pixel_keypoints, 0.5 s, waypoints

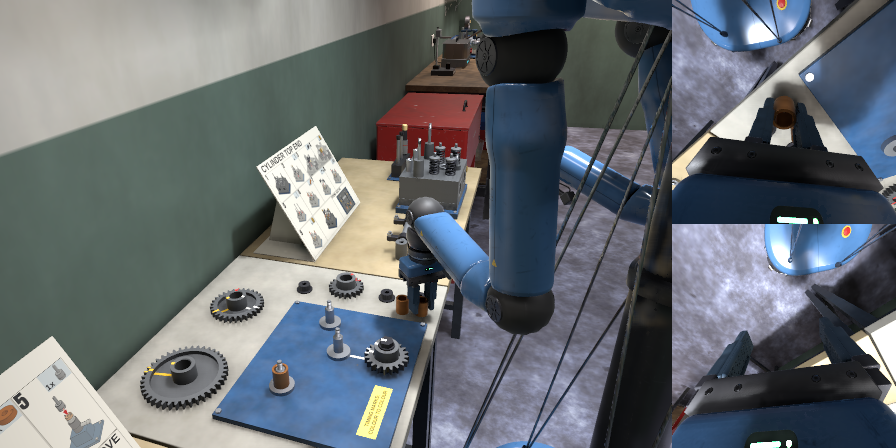R 482 29 1260, 4 90 43, -76 31 -57, 94. L 193 182 1146, 4 90 43, -94 18 -30, 29. Base. Camera 697, -4 -90 -43

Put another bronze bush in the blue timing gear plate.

R698449499 L572516451562592454578587452 B500500500
